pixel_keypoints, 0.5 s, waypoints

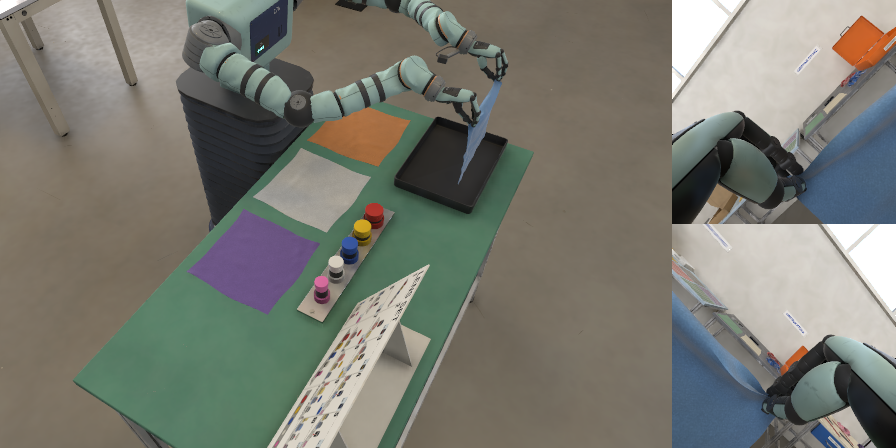R 349 -260 1333, 51 74 43, 70 -8 -70, 0, tips 13 28 105, 16 39 104, 4 38 105. L 448 -402 1444, 51 74 43, -71 8 70, 0, tips 12 -25 104, 18 -35 103, 3 -36 104. Base. Camera 1103, 0 -65 -76

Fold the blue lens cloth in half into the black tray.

R619296509634357510641356511t501511496i500494497m500497498 L647233509659292510666290510t501495498i499503499m500500499 B500500500
